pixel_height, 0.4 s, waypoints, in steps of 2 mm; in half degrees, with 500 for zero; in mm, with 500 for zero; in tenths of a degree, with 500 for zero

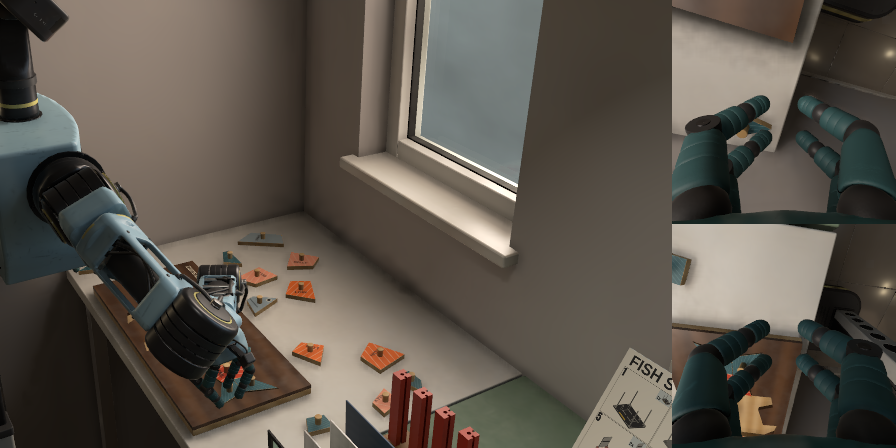R -172 925 1188, 0 100 0, -76 0 -65, 23, tips 19 -20 131, 19 20 131, -19 20 131, -19 -20 131. L -593 991 1761, 0 100 0, -68 -1 -73, 23, tips 19 20 131, 19 -20 131, -19 -19 131, -19 20 131. Base. Camera 1872, 1 44 90, 100 -3 0

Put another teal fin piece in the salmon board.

R222390474500500499499i500500500m500500500r500500500 L075258438500500500501t500500500i500500500m500501500r500500500 B500500500
